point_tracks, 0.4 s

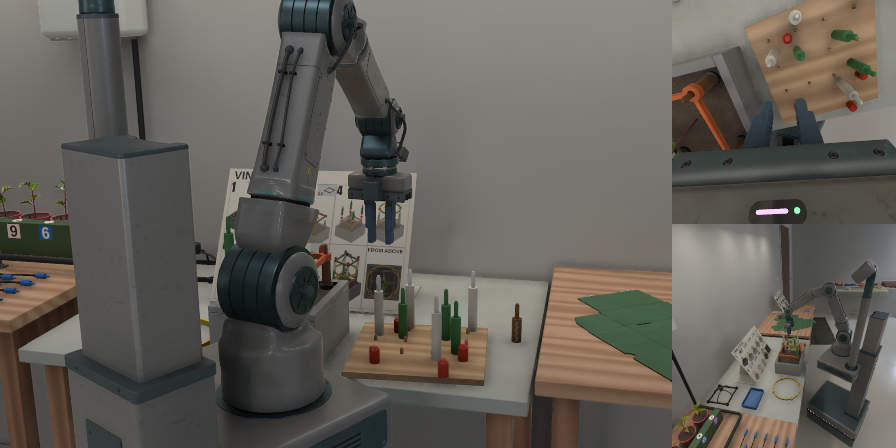R 84 24 1579, 3 97 24, 90 8 -43, 24. Base. Camera 1367, -3 -97 -24
0: (378.7, 172.6, 1.550)
1: (368.9, 234.6, 1.588)
2: (390.7, 236.7, 1.569)
base: (0.000, 0.000, 0.000)

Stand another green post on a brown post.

0: (399.6, 210.5, 1.582)
1: (389.7, 270.2, 1.621)
2: (411.4, 272.6, 1.602)
